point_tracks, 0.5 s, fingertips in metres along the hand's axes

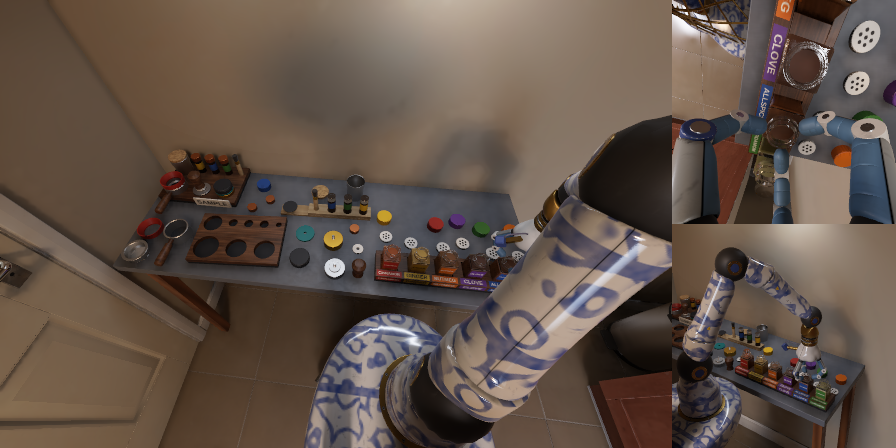R 436 96 676, -1 61 79, 35 -74 57, 38, tips 0 -29 133, 23 13 132, -24 11 133. Base. Camera 1519, 0 -58 -81
0: (539.0, 233.9, 0.580)
1: (509.9, 271.5, 0.659)
2: (509.6, 252.2, 0.692)
3 thumb: (0.000, -0.029, 0.133)
4 index: (0.023, 0.013, 0.132)
5 middle: (-0.024, 0.011, 0.133)
base: (0.000, 0.000, 0.000)

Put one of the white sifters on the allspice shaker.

0: (542.6, 230.1, 0.570)
1: (512.4, 269.7, 0.647)
2: (512.4, 248.3, 0.684)
3 thumb: (0.000, -0.030, 0.133)
4 index: (0.026, 0.015, 0.132)
5 middle: (-0.026, 0.015, 0.133)
